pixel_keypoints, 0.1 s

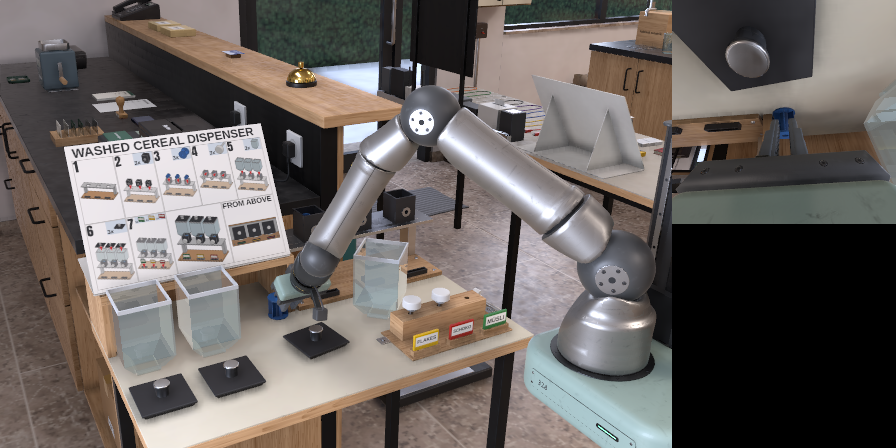R -103 174 1573, -32 50 81, -87 18 -46, 13. Base. Camera 809, 0 -93 -38

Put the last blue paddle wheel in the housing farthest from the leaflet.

R466586506457619506443624506
